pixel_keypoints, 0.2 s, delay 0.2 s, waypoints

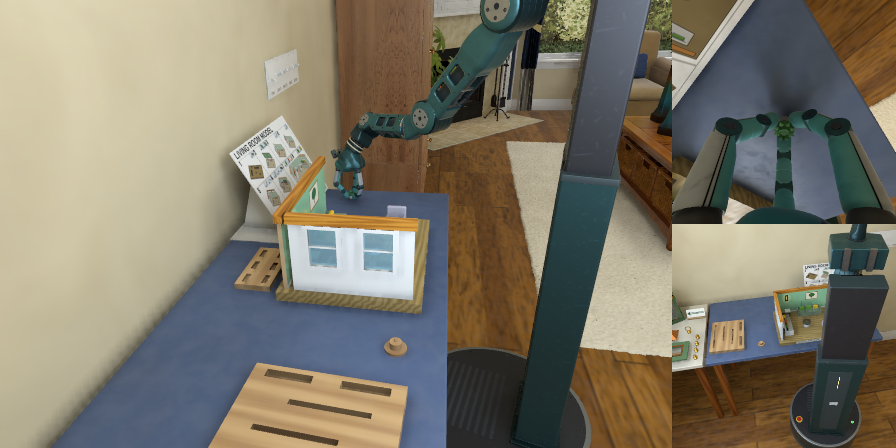R 52 -101 1571, 5 89 45, 99 -8 7, 16, tips 0 -15 152, 14 8 151, -15 9 151. Base. Camera 631, -5 -89 -44

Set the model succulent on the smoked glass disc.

R513396495511448495517447495t500508497i488494494m512493494 B500500500
